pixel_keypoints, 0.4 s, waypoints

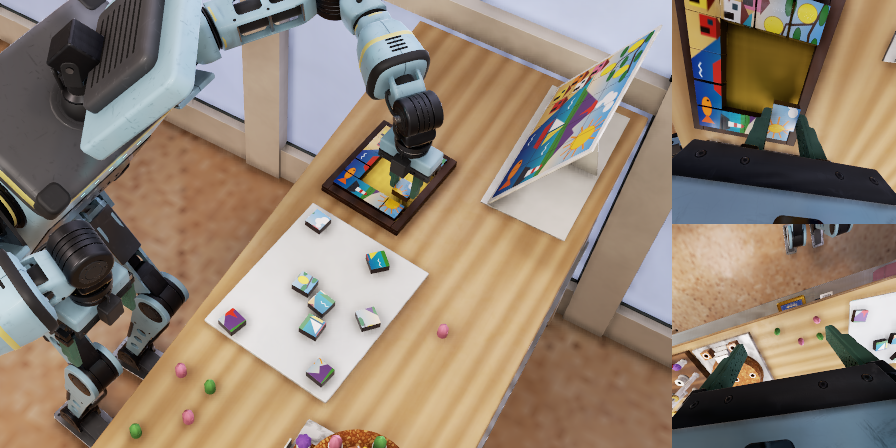R -356 161 1529, -5 58 81, 57 -66 50, 110. L 132 -73 1929, -5 58 82, 81 51 -30, 35. Base. Camera 1579, 5 -58 -81

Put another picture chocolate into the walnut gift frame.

L574388505577456505556438504 B500500500
